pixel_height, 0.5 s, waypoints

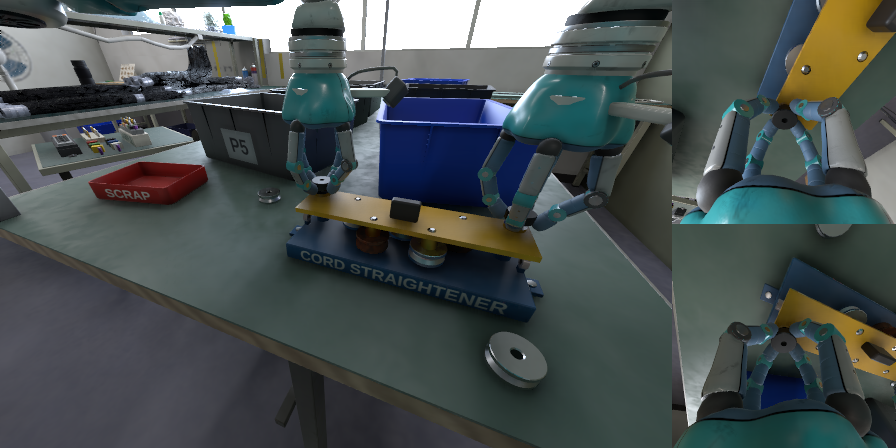R 194 131 227, -1 100 0, -73 -1 68, 21, tips 0 -18 123, 18 0 123, 0 17 122, -17 0 122. L -19 132 313, 0 100 0, 76 0 -66, 21, tips 0 18 122, 17 0 122, 0 -17 122, -18 0 122. Base. Head 22 32. Camera 212, 0 54 84, 100 0 0

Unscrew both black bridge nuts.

R520211082501380499485t500523486i468500477m500469477r531500479 L321180081499380501485t500485491i477500486m500524485r524500485 B500500500
